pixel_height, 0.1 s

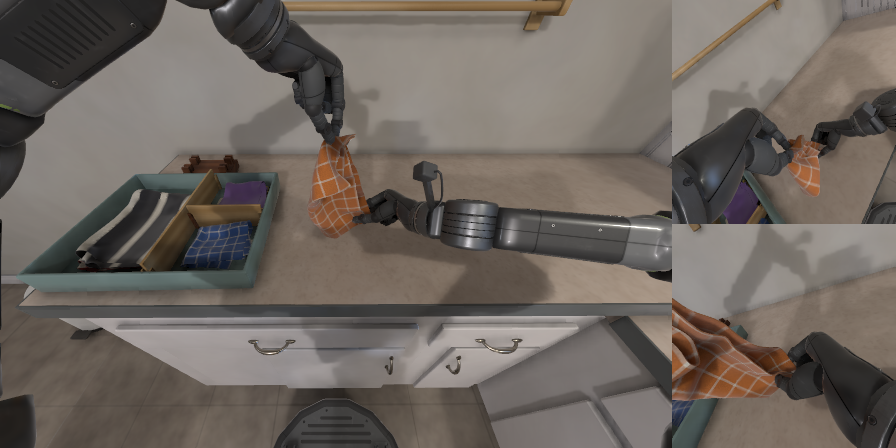R 49 334 372, -82 56 13, 19 5 98, 0, tips 15 40 123, 19 53 125, 7 45 62, -10 43 56, -22 42 51. L -8 136 340, 19 98 -1, -50 9 -86, 0, tips 16 -41 123, 17 -55 124, 7 -45 63, -11 -43 56, -22 -42 51. Base. Head 0 42. Camera 436, 0 69 72, 100 0 0

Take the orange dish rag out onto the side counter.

R369210109503491492500t502514495i500487494m500500500r500500500l501499500 L337136296500499502500t501487495i502512495m500500500r500500500l500500500 B500500500
